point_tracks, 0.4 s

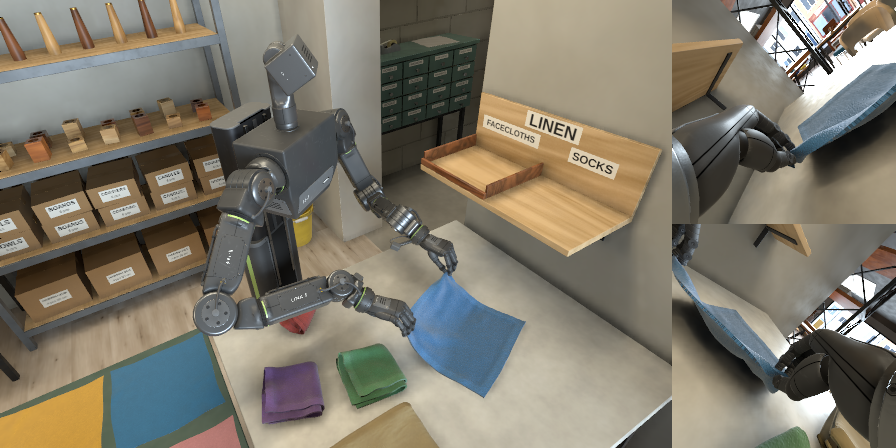R 174 258 1016, 48 78 40, 82 -24 -52, 2, tips 13 36 102, 18 51 105, 3 50 104, -11 47 102, -24 48 92. L 323 137 1166, 42 86 29, -67 8 74, 0, tips 12 -33 105, 18 -47 106, 3 -44 106, -11 -38 102, -23 -40 92. Base. Camera 907, -8 -81 -58
0: (383.1, 291.5, 0.968)
1: (399.8, 325.8, 1.022)
2: (407.8, 324.8, 1.011)
3: (0.013, 0.036, 0.102)
4: (0.018, 0.051, 0.105)
5: (0.003, 0.050, 0.104)
6: (-0.011, 0.047, 0.102)
7: (-0.024, 0.048, 0.092)
10: (432.1, 235.1, 1.131)
11: (443.4, 270.3, 1.174)
12: (449.4, 270.4, 1.159)
13: (0.012, -0.033, 0.105)
14: (0.018, -0.047, 0.106)
15: (0.003, -0.044, 0.106)
16: (-0.011, -0.038, 0.102)
17: (-0.023, -0.040, 0.092)
base: (0.000, 0.000, 0.000)

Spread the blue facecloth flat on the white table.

0: (383.5, 291.4, 0.969)
1: (400.6, 325.6, 1.022)
2: (407.8, 324.7, 1.011)
3: (0.014, 0.041, 0.101)
4: (0.018, 0.046, 0.104)
5: (0.003, 0.049, 0.104)
10: (432.3, 235.0, 1.131)
11: (443.6, 270.2, 1.174)
12: (449.6, 270.3, 1.159)
13: (0.014, -0.049, 0.099)
14: (0.017, -0.038, 0.103)
15: (0.003, -0.040, 0.104)
base: (-0.080, 0.044, -0.043)
